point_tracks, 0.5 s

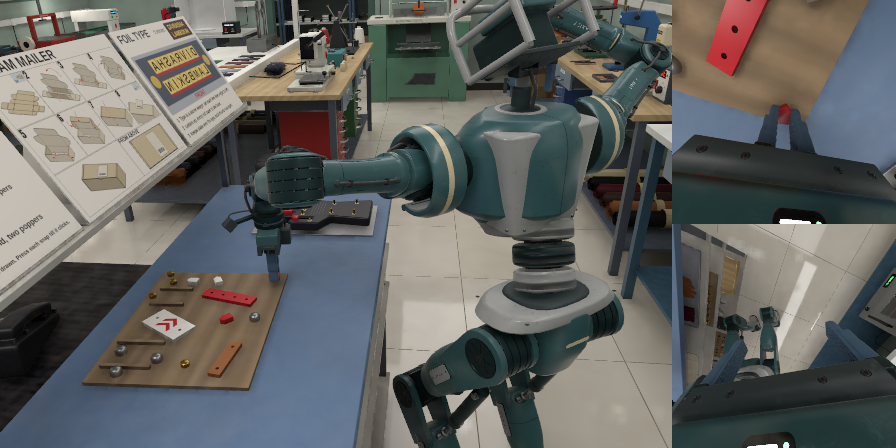R 524 -360 1464, 5 90 43, 90 -23 38, 110. L -139 110 1224, 4 91 41, -1 -41 91, 16. Base. Camera 646, -5 -90 -43
0: (535.2, 42.1, 1.413)
1: (511.6, 92.1, 1.439)
2: (548.3, 85.7, 1.489)
10: (268.1, 223.5, 1.175)
11: (273.9, 268.1, 1.241)
12: (272.4, 276.2, 1.208)
base: (0.000, 0.000, 0.000)

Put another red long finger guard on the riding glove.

0: (535.3, 42.1, 1.413)
1: (511.7, 92.1, 1.439)
2: (548.4, 85.7, 1.489)
10: (271.1, 190.8, 1.219)
11: (276.4, 236.3, 1.282)
12: (275.1, 241.7, 1.256)
